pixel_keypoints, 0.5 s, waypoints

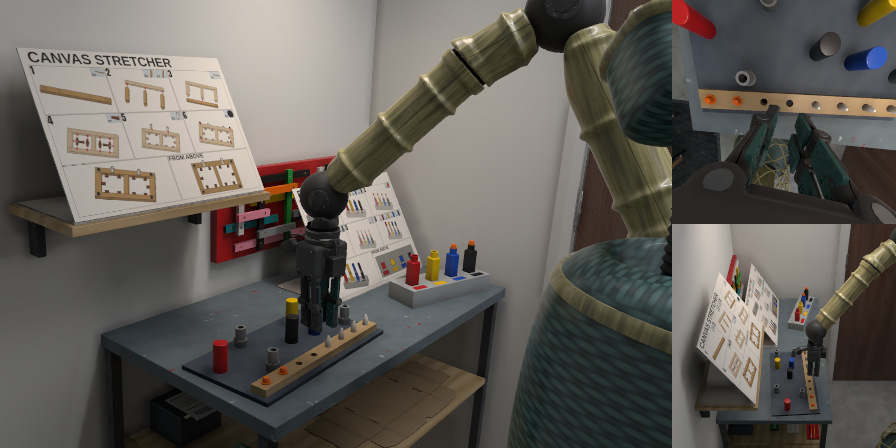R -31 173 1149, -4 97 26, 74 -14 65, 24. Base. Camera 1368, 5 -97 -25

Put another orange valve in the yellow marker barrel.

R455588445443690444462679447 B500500500
